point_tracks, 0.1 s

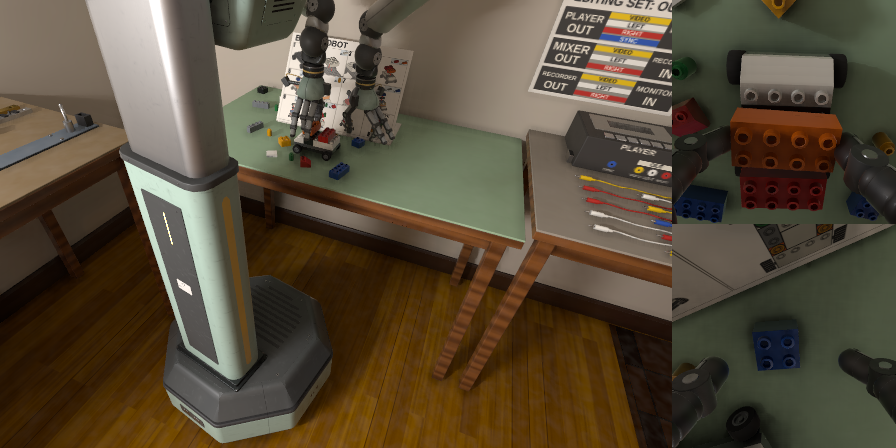R 79 -294 1187, -5 78 62, 79 41 -45, 68, tips 0 -44 145, 23 103 129, 0 42 147, -23 103 129. L -73 -302 1122, -7 78 62, 40 -55 73, 57, tips 0 38 145, 23 -78 145, 0 -36 146, -23 -78 145. Base. Camera 1299, 7 -78 -63
0: (363.2, 94.5, 1.112)
1: (348.5, 127.6, 1.207)
2: (370.9, 135.9, 1.167)
3: (0.000, -0.044, 0.145)
4: (0.023, 0.103, 0.129)
5: (0.000, 0.042, 0.147)
6: (-0.023, 0.103, 0.129)
10: (312.0, 83.6, 1.047)
11: (316.4, 119.3, 1.150)
12: (305.1, 128.2, 1.094)
13: (0.000, 0.038, 0.145)
14: (0.023, -0.078, 0.145)
15: (0.000, -0.036, 0.146)
16: (-0.023, -0.078, 0.145)
base: (0.000, 0.000, 0.000)

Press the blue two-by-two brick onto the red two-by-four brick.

0: (363.2, 94.4, 1.112)
1: (348.5, 127.5, 1.207)
2: (371.0, 135.8, 1.167)
10: (312.7, 84.8, 1.046)
11: (315.7, 121.1, 1.144)
12: (307.4, 128.6, 1.098)
13: (0.000, 0.010, 0.137)
14: (0.023, -0.077, 0.145)
15: (0.000, 0.005, 0.131)
